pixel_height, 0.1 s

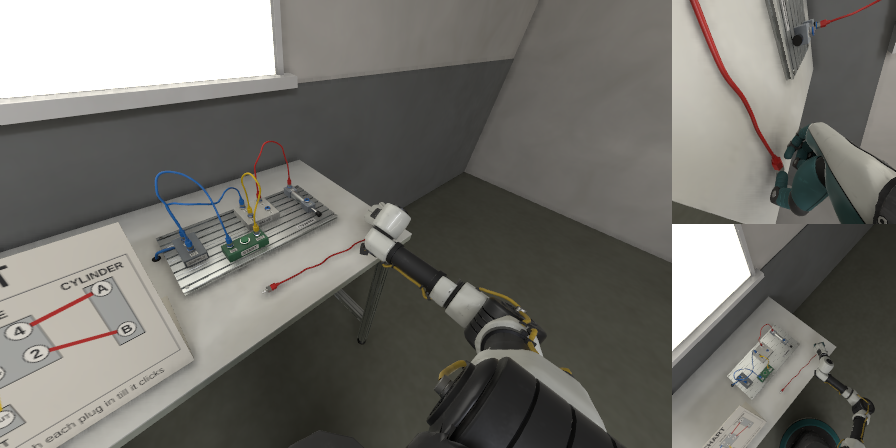R 196 551 638, 52 76 39, -60 0 80, 9, tips 17 29 106, 18 64 107, 7 44 73, -10 40 65, -21 39 59. Base. Head -41 36. Camera 565, 5 65 76, 100 -7 0

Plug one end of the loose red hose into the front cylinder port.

R381229005500500500496t501504499i501494498m500500499r500500499l500500499 B500500500
